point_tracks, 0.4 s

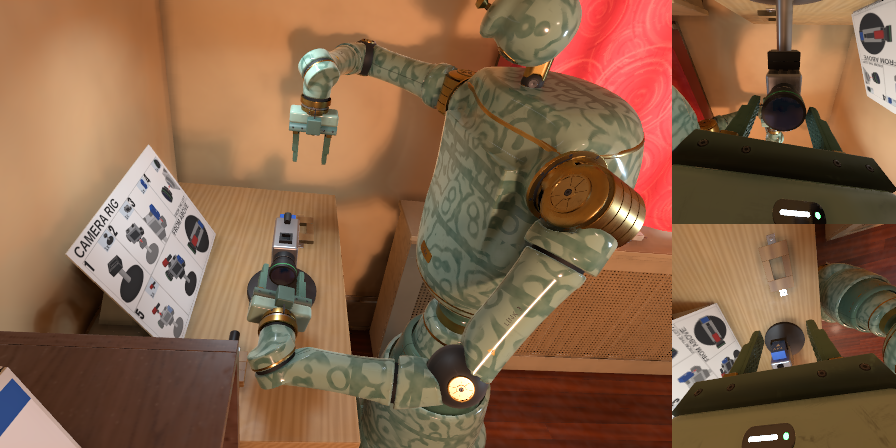R -65 -165 1019, -13 81 57, 99 8 12, 60. L -109 105 847, -5 -58 81, -94 -25 -23, 64. Base. Camera 734, 13 -81 -57
0: (313.7, 109.3, 0.951)
1: (292.4, 154.7, 1.014)
2: (324.7, 158.0, 1.023)
10: (277.9, 318.8, 0.749)
11: (261.7, 269.3, 0.837)
12: (301.5, 278.5, 0.857)
base: (0.000, 0.000, 0.000)

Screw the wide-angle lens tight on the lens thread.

0: (313.7, 109.4, 0.951)
1: (292.4, 154.7, 1.014)
2: (324.6, 158.0, 1.024)
10: (277.5, 318.8, 0.749)
11: (262.7, 269.5, 0.838)
12: (299.7, 278.2, 0.856)
